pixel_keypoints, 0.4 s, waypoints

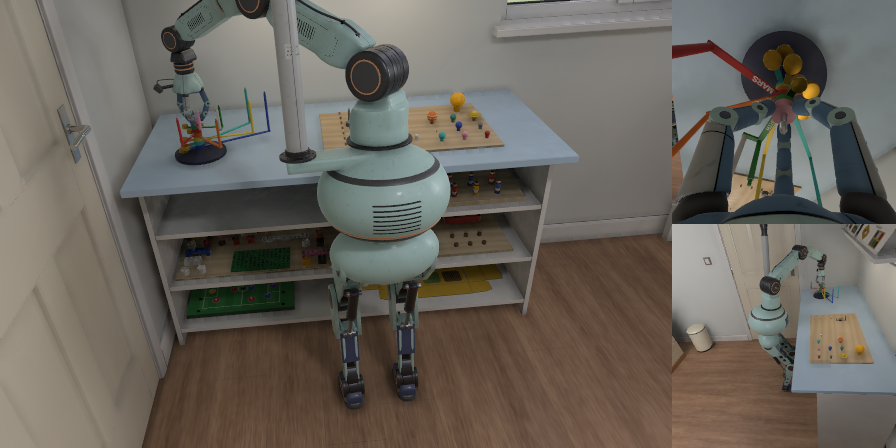R -454 -339 1725, 4 84 54, 3 -54 84, 24, tips 0 -20 146, 17 9 146, -18 10 146. Base. Camera 1536, -5 -84 -54

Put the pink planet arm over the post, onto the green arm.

R351286500356346497360336503t500493500i506503500m494503500 B500500500
